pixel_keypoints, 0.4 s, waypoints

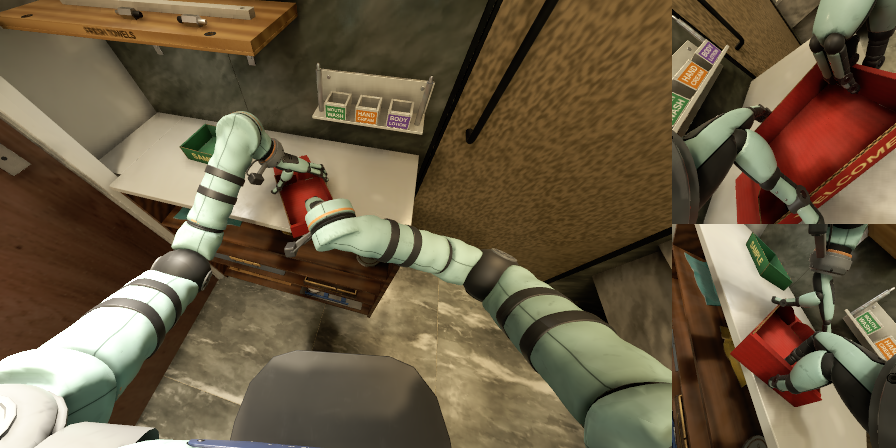R -48 -1 545, -2 43 90, -29 -86 41, 1, tips 13 30 106, 13 49 106, 5 38 57. L -94 -97 602, -2 56 83, -93 28 -21, 81, tips 12 30 90, 18 -110 89, 3 -109 93. Base. Camera 1284, -1 -54 -84

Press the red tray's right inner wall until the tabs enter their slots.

R477463527481505523479498518t500500501i500500500m500501501 L458392507446453507482438506t498495504i499503502m500502501 B500500500
